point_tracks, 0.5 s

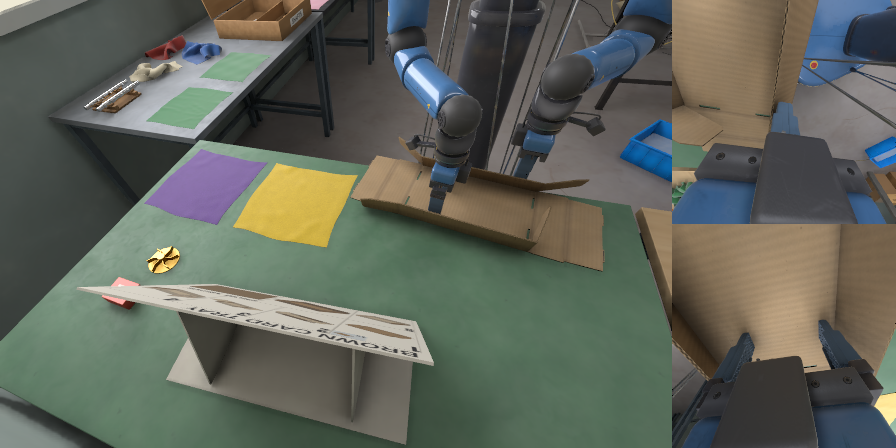R 252 -60 758, 9 64 76, -46 71 -54, 94. L 433 -119 729, 9 64 76, 45 -71 54, 0. Base. Camera 578, -9 -64 -76
0: (448.5, 158.9, 0.666)
1: (445.4, 183.2, 0.789)
2: (432.4, 214.5, 0.727)
10: (541.9, 127.0, 0.637)
11: (521.2, 169.3, 0.734)
12: (520.1, 174.7, 0.723)
base: (0.000, 0.000, 0.000)

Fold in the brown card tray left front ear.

0: (447.0, 163.5, 0.675)
1: (444.3, 186.2, 0.798)
2: (431.4, 217.8, 0.738)
10: (537.4, 138.8, 0.641)
11: (517.4, 179.2, 0.738)
12: (516.2, 184.7, 0.727)
